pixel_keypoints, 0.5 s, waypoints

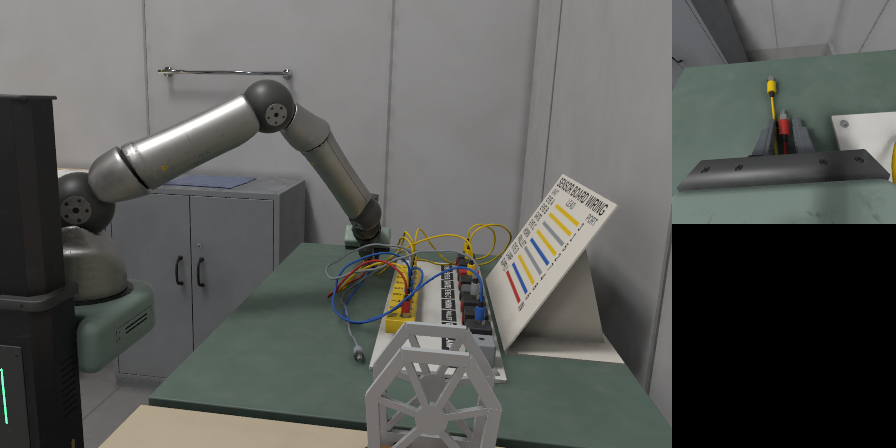R 89 82 1535, 10 48 87, 99 6 -15, 24. Base. Camera 413, 3 -98 -21

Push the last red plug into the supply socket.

R530507498528540497536541499
